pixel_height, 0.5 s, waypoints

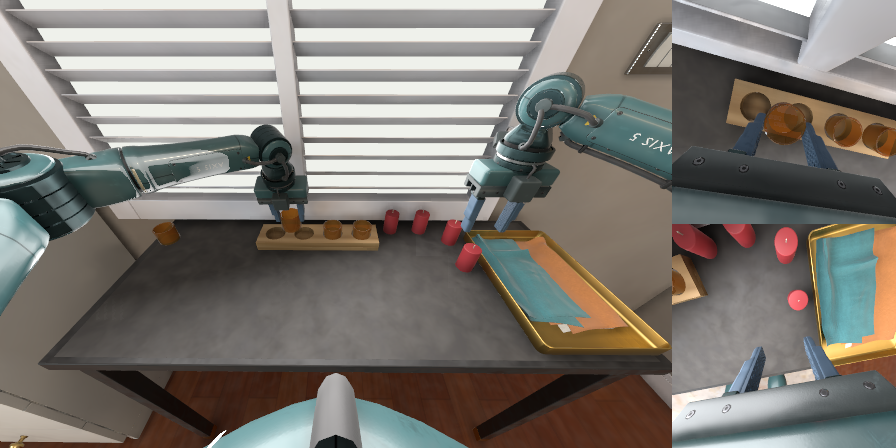R 282 263 335, 0 100 1, 100 0 -1, 55. L -120 342 470, 0 96 28, 100 -1 2, 51. Base. Head 0 38. Camera 436, 0 62 79, 100 0 0

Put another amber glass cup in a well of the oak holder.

R484223173499498500500 L298217086500503499495 B500500500 E499500
